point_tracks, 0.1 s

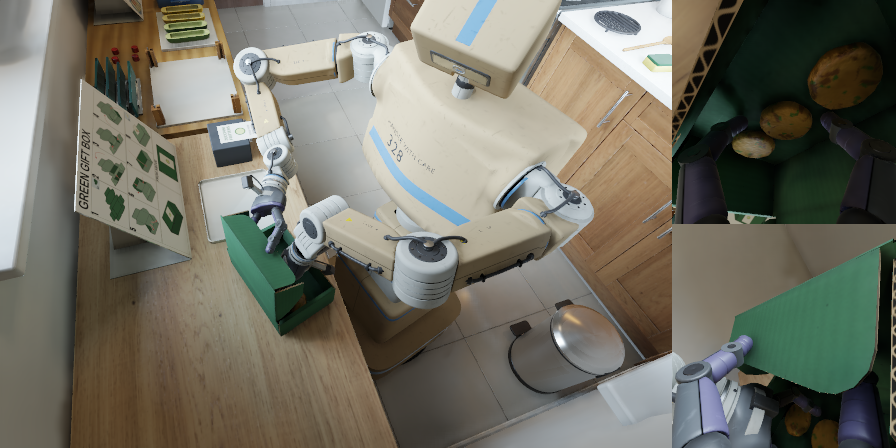R -167 54 777, -15 85 -50, -82 18 55, 55, tips 0 -41 146, 0 30 146. L -131 135 918, -39 48 79, -16 81 -56, 76, tips 0 47 146, 0 -46 146. Base. Camera 1608, 7 -57 -82
0: (268.8, 201.4, 0.837)
1: (268.2, 246.1, 0.757)
2: (243.2, 251.2, 0.798)
3: (0.000, -0.041, 0.146)
4: (0.000, 0.030, 0.146)
10: (296.8, 258.0, 0.823)
11: (277.2, 295.3, 0.891)
12: (286.5, 260.6, 0.945)
13: (0.000, 0.047, 0.146)
14: (0.000, -0.046, 0.146)
base: (0.000, 0.000, 0.000)

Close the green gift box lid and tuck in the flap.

0: (269.5, 188.1, 0.818)
1: (267.0, 233.8, 0.740)
2: (243.6, 239.0, 0.785)
3: (0.000, -0.037, 0.146)
4: (0.000, 0.034, 0.146)
10: (297.3, 259.3, 0.830)
11: (277.8, 297.9, 0.896)
12: (287.5, 261.4, 0.954)
13: (0.000, 0.049, 0.146)
14: (0.000, -0.051, 0.147)
